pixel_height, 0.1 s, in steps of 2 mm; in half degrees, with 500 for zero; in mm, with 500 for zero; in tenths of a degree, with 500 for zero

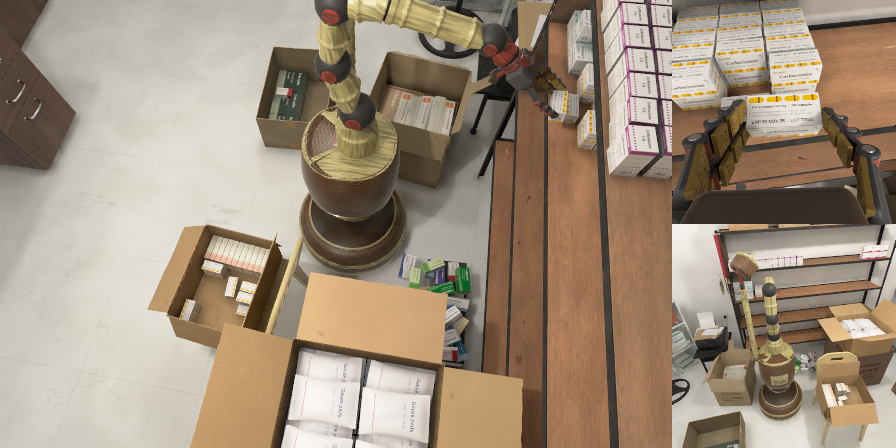R 560 1124 874, 75 62 -23, -28 -1 -96, 80. Base. Camera 2323, -5 91 41, 100 5 0

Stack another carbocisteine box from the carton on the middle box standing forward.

R556087597503492507496 B500500500
